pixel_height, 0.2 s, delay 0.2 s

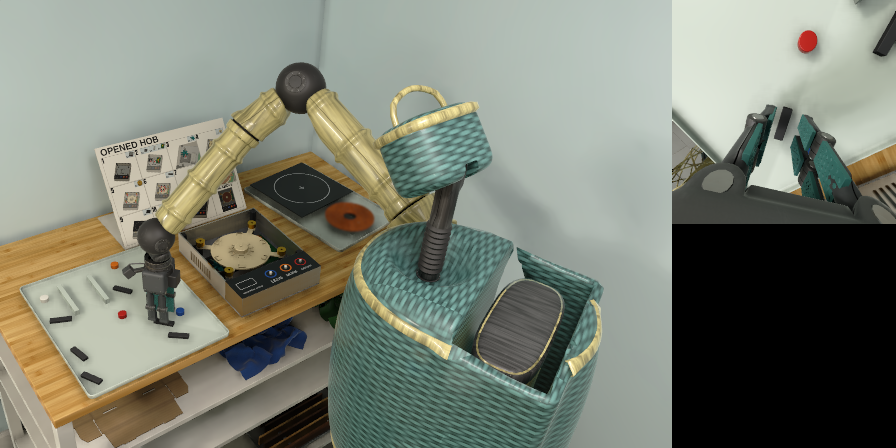R -326 1183 1268, 0 100 0, 16 0 99, 31. Base. Camera 1233, 6 57 82, 100 -10 0

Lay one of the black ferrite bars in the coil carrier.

R161310047500500500500 B500500500
